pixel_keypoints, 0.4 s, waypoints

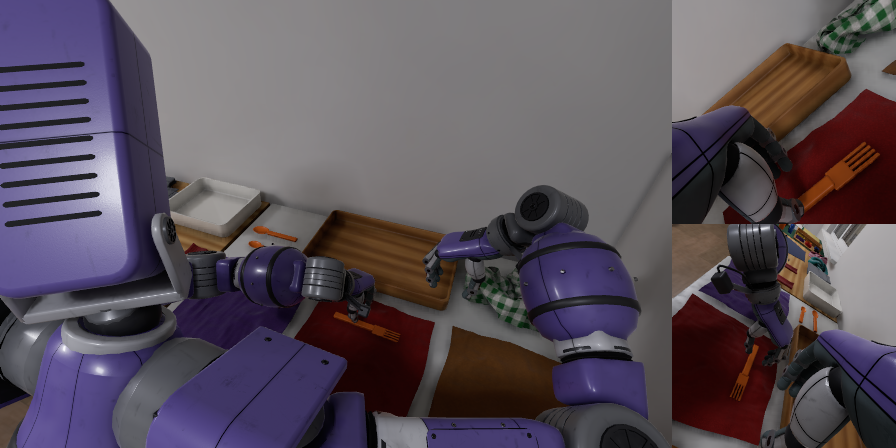R 212 115 649, 3 79 61, -83 -32 46, 45, tips 15 17 124, 21 76 126, 4 77 125, -12 77 122. L 55 194 790, 4 77 63, -54 55 -64, 30, tips 15 -24 124, 21 -69 125, 4 -69 125, -13 -70 122. Base. Camera 1468, -3 -79 -61

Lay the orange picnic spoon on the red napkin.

R625517500t500500500i500500500m500500500r500500500 L483498581482565574492546573t500500500i500500500r500500500 B500500500
